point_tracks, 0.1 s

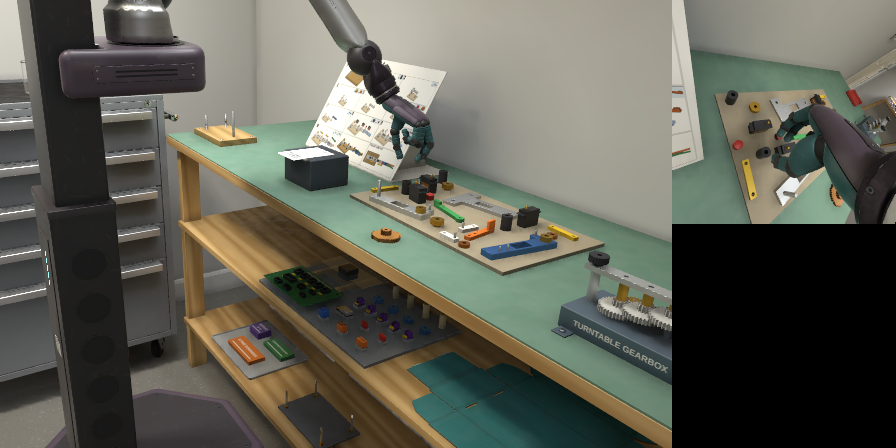R 166 -158 1411, -4 93 36, 96 13 -24, 27, tips 15 26 124, 24 68 125, 6 68 125, -10 40 66, -21 39 59. Base. Camera 1301, 4 -93 -36
0: (412.8, 100.3, 1.369)
1: (398.1, 152.3, 1.417)
2: (418.4, 154.6, 1.406)
3: (0.015, 0.026, 0.124)
4: (0.024, 0.068, 0.125)
5: (0.006, 0.068, 0.125)
6: (-0.010, 0.040, 0.066)
7: (-0.021, 0.039, 0.059)
base: (0.000, 0.000, 0.000)

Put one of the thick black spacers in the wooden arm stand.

0: (411.4, 112.0, 1.377)
1: (397.0, 163.4, 1.425)
2: (417.3, 165.6, 1.414)
4: (0.023, 0.068, 0.125)
6: (-0.010, 0.041, 0.066)
